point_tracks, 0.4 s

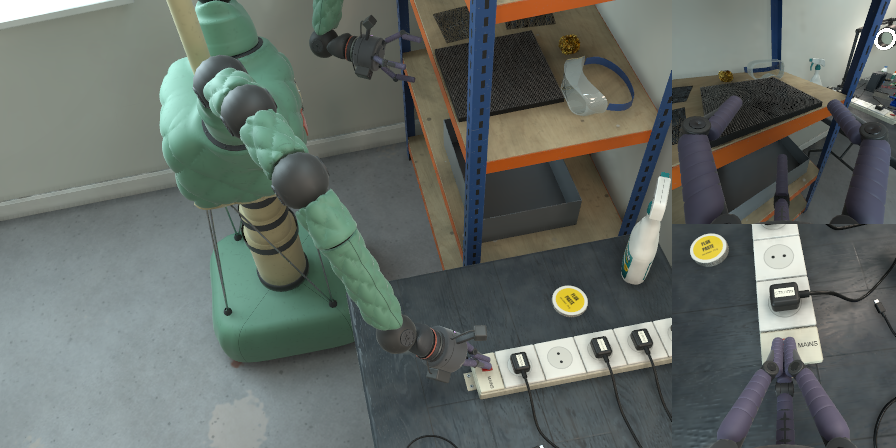R 306 287 1508, 79 33 52, 35 44 -82, 2. L 188 -390 1765, 89 29 -34, -43 37 -82, 100. Camera 1474, -12 -59 -80
0: (441.8, 348.1, 1.446)
1: (480.5, 358.9, 1.517)
2: (486.1, 365.2, 1.499)
10: (367.7, 51.5, 1.806)
11: (404.0, 66.4, 1.715)
12: (421.2, 57.2, 1.814)

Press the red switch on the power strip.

0: (441.6, 350.3, 1.454)
1: (480.4, 361.2, 1.525)
2: (485.5, 367.1, 1.508)
10: (367.7, 51.4, 1.806)
11: (404.0, 66.4, 1.715)
12: (421.2, 57.1, 1.814)
